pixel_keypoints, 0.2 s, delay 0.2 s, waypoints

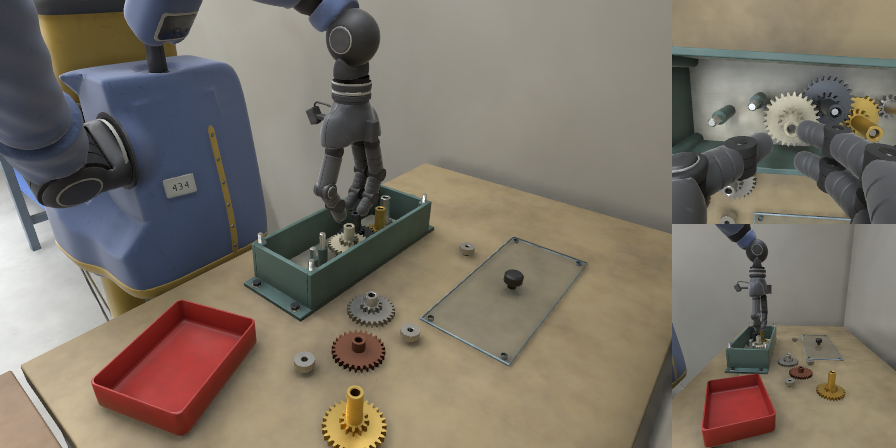R 21 -31 778, -1 88 47, 67 -34 66, 19, tips 0 -21 177, 15 20 178, -15 20 178. Base. Camera 1283, 0 -88 -48

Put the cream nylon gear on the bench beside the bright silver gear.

R513375511505481513518471509t500501499i500499500m500499500 B499500500
